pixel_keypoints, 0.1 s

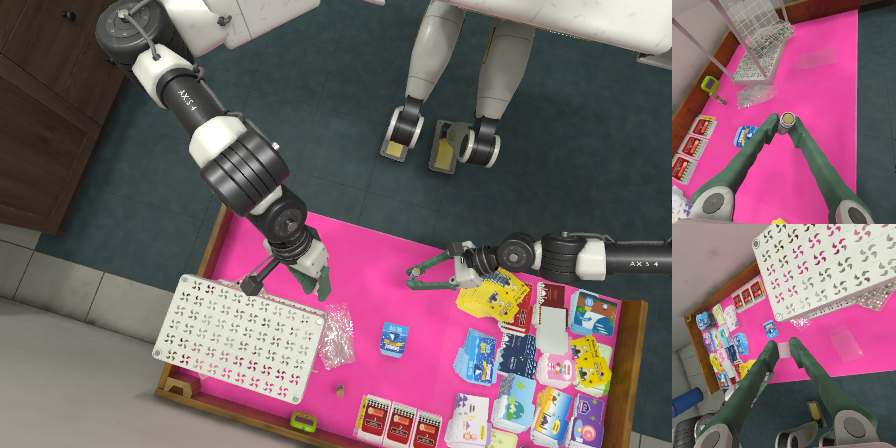R -37 124 733, 21 58 79, -82 -33 46, 17. L 191 136 939, -76 31 58, 13 -79 60, 16. Camera 1080, 0 -19 -98

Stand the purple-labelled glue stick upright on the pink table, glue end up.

R446561484464615491454608478 L625571504580577504579589515
